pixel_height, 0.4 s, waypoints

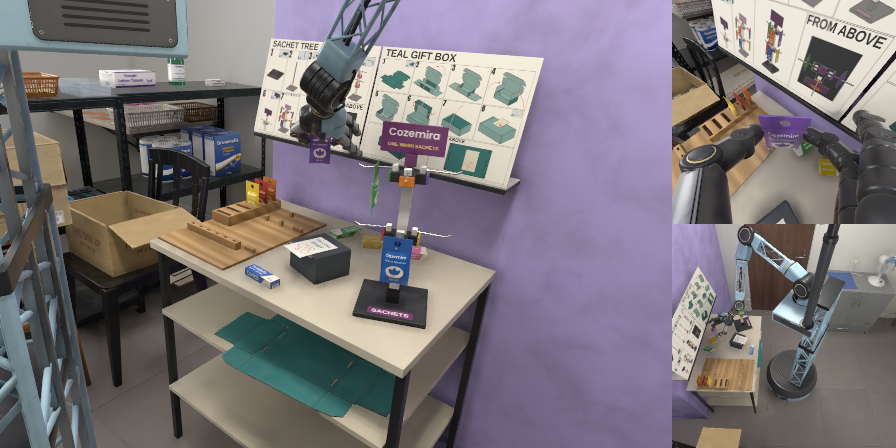R -24 241 1194, -3 58 82, 100 -1 4, 52, tips 0 -40 176, 30 98 175, 0 36 178, -30 102 174. Base. Camera 552, 3 37 93, 100 -7 0

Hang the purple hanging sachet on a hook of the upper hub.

R365123374500465501485t500506499i500500500m500492498r500506495 B500500500
